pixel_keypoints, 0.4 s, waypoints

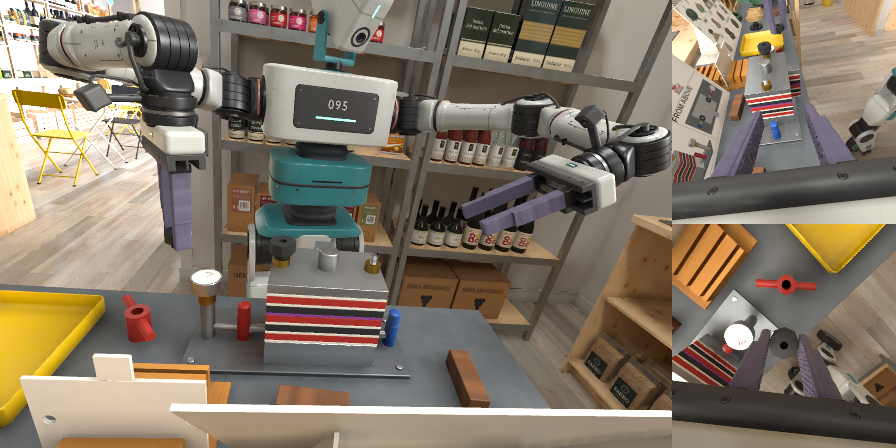R -241 17 512, -12 91 39, -63 -38 68, 37. L 227 -11 533, -92 38 9, -8 -40 91, 56. Base. Camera 1265, 12 -91 -39

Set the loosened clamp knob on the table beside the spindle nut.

R340484569343590586345580543 L715444500 B500500500
